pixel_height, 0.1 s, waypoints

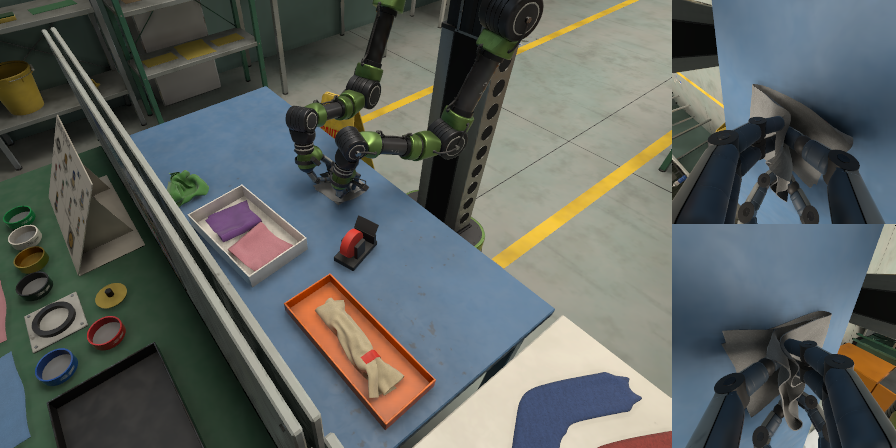R -52 908 1094, 51 84 19, 59 -50 63, 0, tips 0 -6 147, 12 8 148, -12 7 148. L 13 908 1039, 15 84 53, -59 50 -63, 0, tips 0 5 142, 12 -8 145, -12 -8 145. Base. Camera 944, -2 72 69, 100 3 0

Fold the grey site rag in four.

R327177037499500501501t500512495i500489496m500490496 L348187036499500500500t500491496i500508496m500509496 B500500500
